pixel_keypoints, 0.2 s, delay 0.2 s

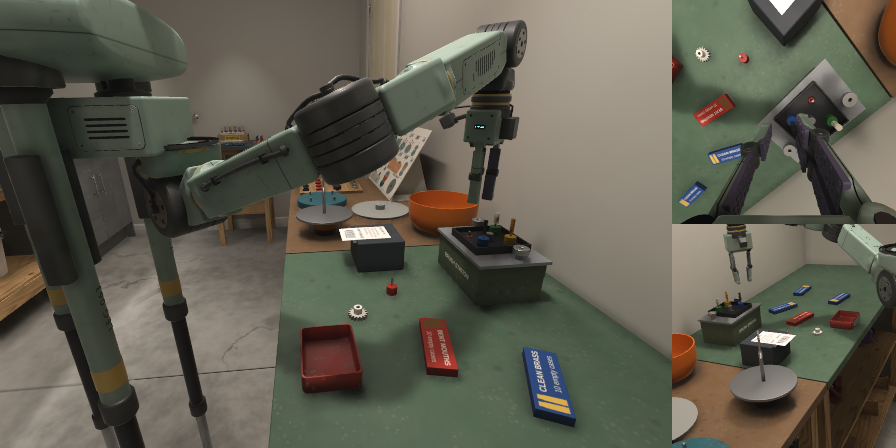R 268 -61 644, 1 94 35, 63 -28 73, 31. Base. Camera 382, -2 -94 -35

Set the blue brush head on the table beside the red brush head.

R659380522646479521654469519 B500500500
